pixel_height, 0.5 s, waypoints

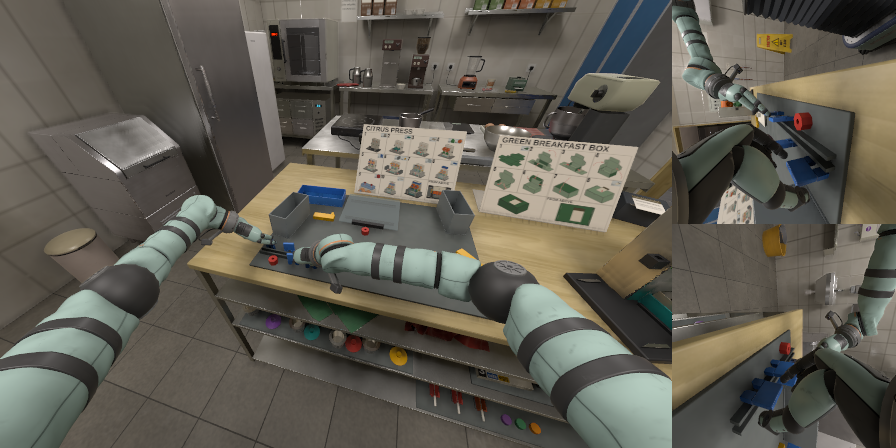R -79 493 446, 9 76 64, -99 0 14, 28, tips 13 11 104, 13 67 106, 5 36 63. L -223 491 527, 31 76 57, -88 1 47, 29, tips 13 -11 105, 13 -68 106, 5 -37 62. Base. Camera 548, 0 63 78, 100 0 0

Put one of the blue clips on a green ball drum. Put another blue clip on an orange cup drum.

R309261042500500500499t500500500i500500500m499500500 L267241044499500501501t500500500i500500500m500500501 B500501500
